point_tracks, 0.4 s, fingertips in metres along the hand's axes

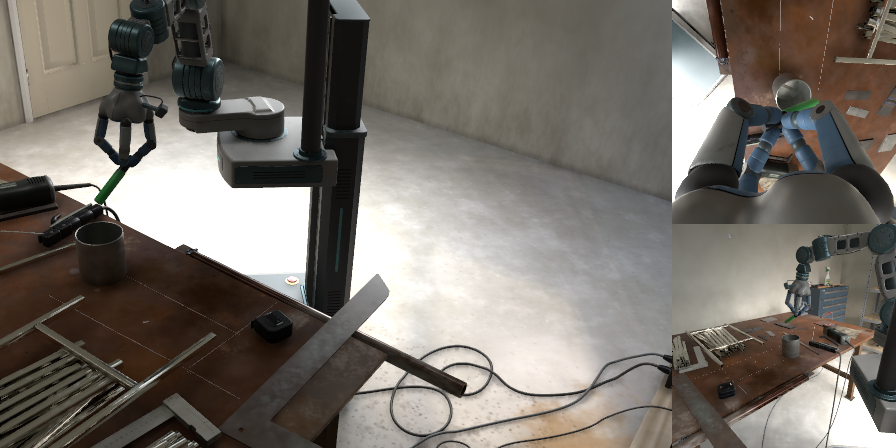R -459 -138 1613, -16 92 36, -95 -6 -29, 8, tips 0 -17 154, 9 0 151, 0 10 151, -22 0 156. Camera 1002, 7 -86 -50
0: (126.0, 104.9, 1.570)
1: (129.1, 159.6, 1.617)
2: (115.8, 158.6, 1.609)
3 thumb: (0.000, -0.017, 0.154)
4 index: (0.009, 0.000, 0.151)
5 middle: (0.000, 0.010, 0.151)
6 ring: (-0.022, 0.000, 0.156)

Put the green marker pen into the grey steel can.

0: (100.9, 121.6, 1.563)
1: (113.0, 171.3, 1.630)
2: (103.5, 172.2, 1.626)
3 thumb: (0.000, -0.013, 0.153)
6 ring: (-0.010, 0.000, 0.150)
